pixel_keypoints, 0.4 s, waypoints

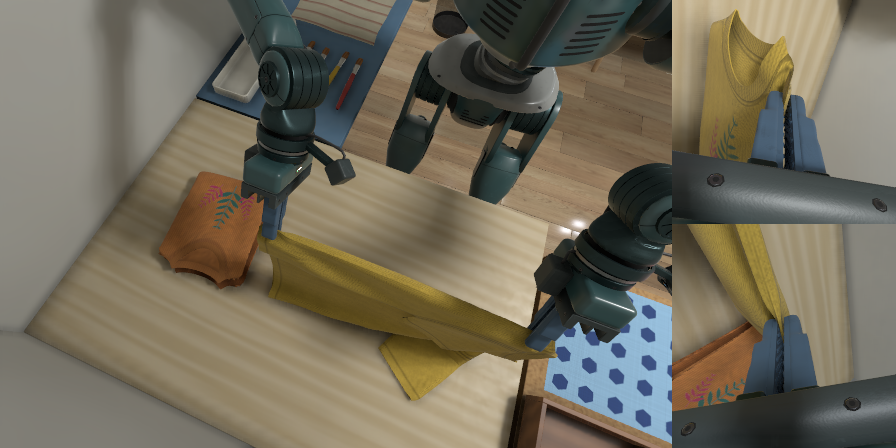R -93 6 490, -22 79 57, -32 50 -81, 3. L 259 146 437, -21 79 57, -31 50 -81, 4. Base. Camera 684, 1 -38 -93

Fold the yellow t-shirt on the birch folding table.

R458384584449484572444493582 L742542596690643592688628580 B501500500
